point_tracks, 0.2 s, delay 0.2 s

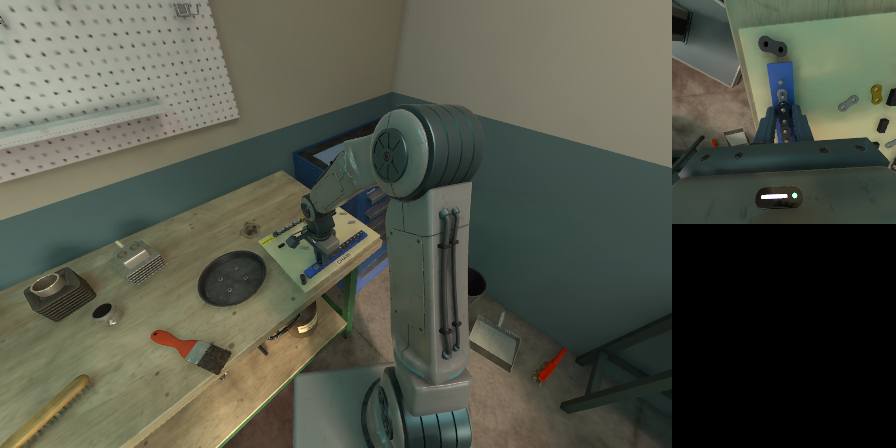R -44 112 748, 0 72 70, -68 -51 52, 21. Base. Camera 643, 0 -72 -70
0: (319.3, 232.5, 0.665)
1: (325.4, 262.8, 0.738)
2: (316.8, 255.0, 0.759)
base: (0.000, 0.000, 0.000)

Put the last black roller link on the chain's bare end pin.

0: (315.7, 229.6, 0.644)
1: (323.2, 260.3, 0.719)
2: (312.7, 253.8, 0.737)
